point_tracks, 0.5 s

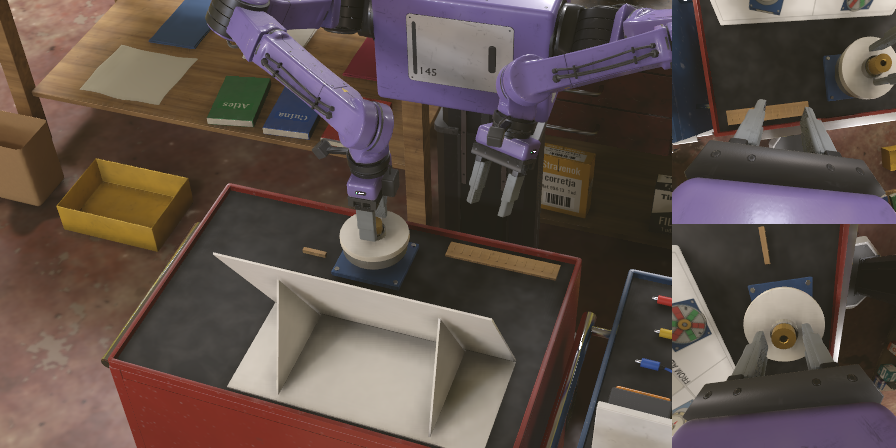R 63 -4 1902, 8 73 68, 32 -67 67, 50. L 256 -37 1860, -22 91 36, -78 -38 49, 50. Base. Camera 1403, -8 -72 -69
0: (368.2, 167.2, 1.820)
1: (366.2, 234.7, 1.878)
2: (378.3, 207.3, 1.925)
10: (509.0, 133.2, 1.818)
11: (471.3, 193.1, 1.878)
12: (507.1, 208.8, 1.843)
base: (0.000, 0.000, 0.000)

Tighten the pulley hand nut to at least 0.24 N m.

0: (349.0, 117.3, 1.822)
1: (347.8, 188.2, 1.873)
2: (352.5, 163.0, 1.926)
10: (508.9, 133.1, 1.818)
11: (471.3, 193.0, 1.878)
12: (507.1, 208.7, 1.843)
